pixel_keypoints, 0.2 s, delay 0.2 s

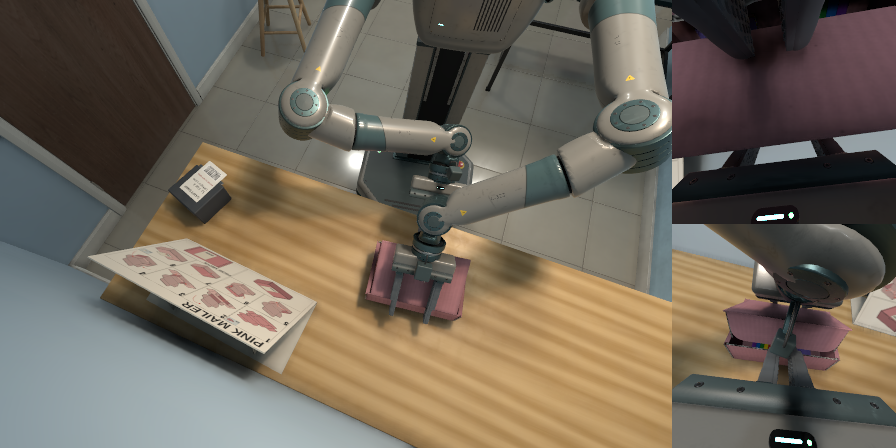R 218 55 855, -16 95 28, -97 -21 14, 14. L 174 211 823, -13 89 44, 97 21 -14, 70. Base. Camera 1753, -5 -39 -92

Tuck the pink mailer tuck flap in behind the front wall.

R597464499592536499579532499 L583566509588636507554623505 B500500500
